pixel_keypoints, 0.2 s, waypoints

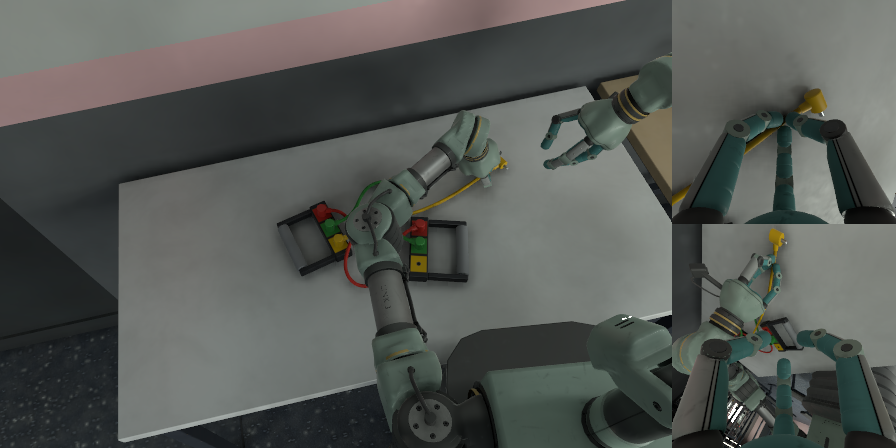R 428 -134 1015, -47 41 78, 38 89 -25, 35, tips 0 -26 146, 22 13 146, -22 13 147. L 354 -125 1233, 40 22 89, 70 -70 -14, 6, tips 0 11 147, 10 -5 147, -10 -5 147. Base. Camera 1044, -7 -50 -86

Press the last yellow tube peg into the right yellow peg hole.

R769345500t500500500i500500500m500500500 L639396502649417502643425501t500494500i495502500m504502500 B500500500
